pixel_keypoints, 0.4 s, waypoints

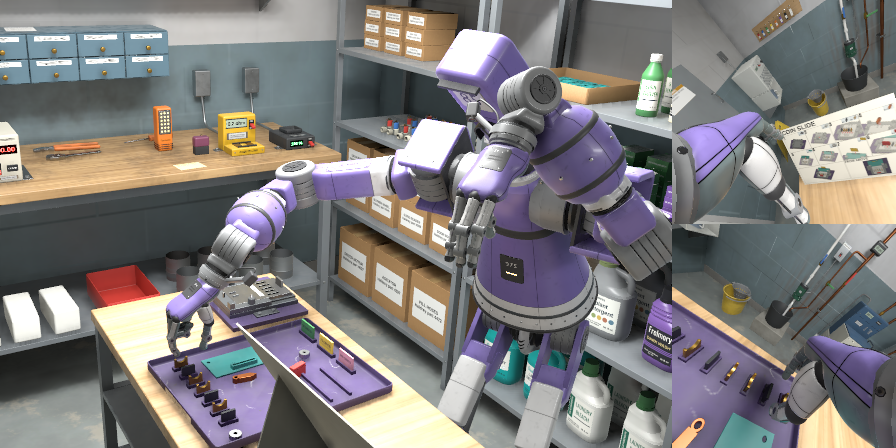R -293 248 1498, -4 93 36, -85 16 -50, 25, tips 15 19 124, 15 75 125, 6 43 74, -10 40 66. L 191 25 1043, -4 93 35, 57 -27 78, 96, tips 15 12 123, 21 -106 124, 4 -106 125, -13 -107 122. Base. Camera 834, 4 -94 -35

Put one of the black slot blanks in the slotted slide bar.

R350611498363687498339696495t500499500i500500500m500500500r500500500 L644400500652508500616542500 B500500500
